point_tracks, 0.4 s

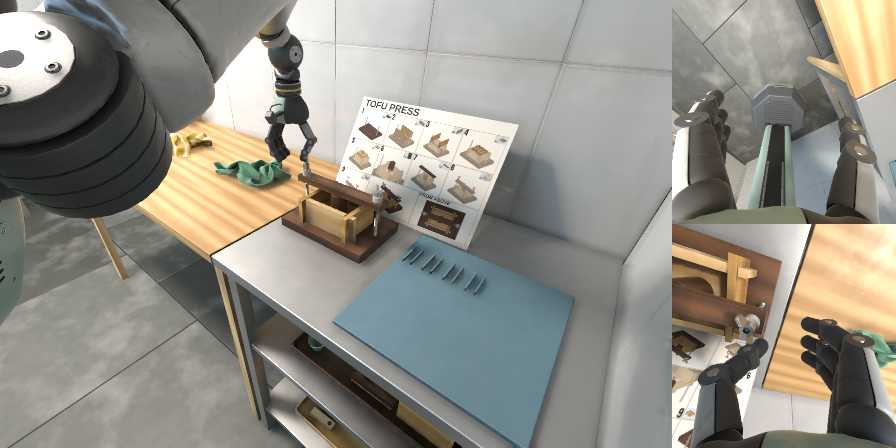R -110 -179 846, 0 83 56, -95 -18 26, 37, tips 0 -28 144, 23 28 147, 0 27 147, -23 28 147. L -500 -80 649, -1 83 55, 97 -12 19, 126, tips 0 76 145, 23 -74 147, 0 -74 147, -23 -74 147. Base. Camera 483, 0 -83 -55
0: (288.7, 105.3, 0.779)
1: (302.5, 154.7, 0.839)
2: (282.1, 152.0, 0.854)
3: (0.000, -0.028, 0.144)
4: (0.023, 0.028, 0.147)
5: (0.000, 0.027, 0.147)
6: (-0.023, 0.028, 0.147)
10: (52.9, 121.6, 0.583)
11: (121.9, 179.2, 0.663)
12: (38.9, 186.3, 0.635)
13: (0.000, 0.076, 0.145)
14: (0.023, -0.074, 0.147)
15: (0.000, -0.074, 0.147)
16: (-0.023, -0.074, 0.147)
base: (0.000, 0.000, 0.000)

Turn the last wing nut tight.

0: (299.3, 107.7, 0.767)
1: (313.2, 157.4, 0.828)
2: (290.8, 155.2, 0.839)
3: (0.000, -0.029, 0.144)
5: (0.000, 0.028, 0.147)
10: (52.8, 121.5, 0.582)
11: (122.0, 179.2, 0.662)
12: (38.9, 186.3, 0.635)
